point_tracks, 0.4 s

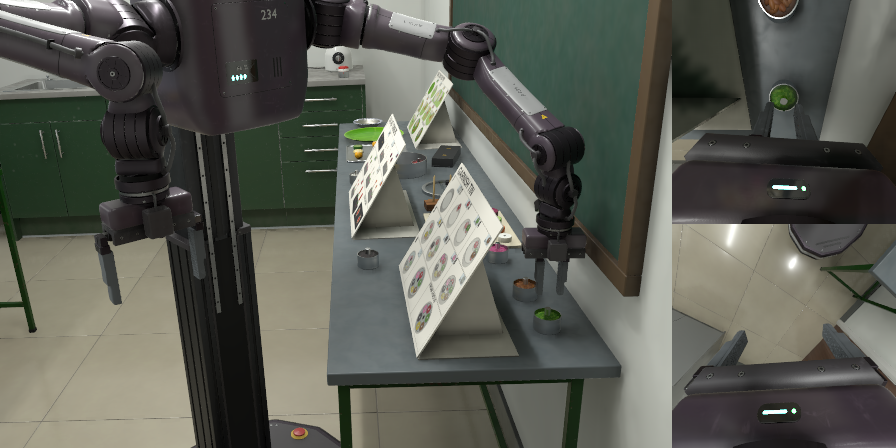R -244 79 897, 5 94 34, 80 -24 55, 110. L 423 126 1290, 4 93 35, 99 -1 -10, 29. Base. Camera 684, -4 -93 -35
0: (144.4, 197.0, 0.856)
1: (110.4, 294.2, 0.861)
2: (200.6, 267.2, 0.932)
10: (553.2, 230.4, 1.247)
11: (561.3, 286.8, 1.287)
12: (536.0, 286.8, 1.292)
base: (0.000, 0.000, 0.000)

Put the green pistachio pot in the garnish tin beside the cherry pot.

0: (144.6, 197.1, 0.856)
1: (110.6, 294.4, 0.861)
2: (200.7, 267.3, 0.932)
10: (551.4, 250.7, 1.262)
11: (559.6, 306.0, 1.302)
12: (534.5, 305.9, 1.306)
